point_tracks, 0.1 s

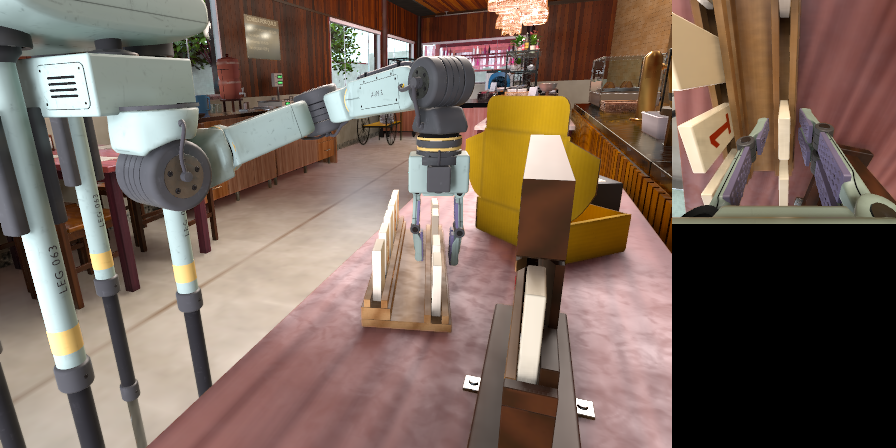R 155 38 680, 4 96 29, 98 2 -20, 38. Base. Camera 1116, -4 -95 -30
0: (437.2, 170.9, 0.645)
1: (416.1, 247.2, 0.686)
2: (454.6, 248.3, 0.675)
base: (0.000, 0.000, 0.000)

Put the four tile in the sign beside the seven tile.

0: (436.6, 172.5, 0.646)
1: (415.7, 248.7, 0.687)
2: (454.1, 249.8, 0.675)
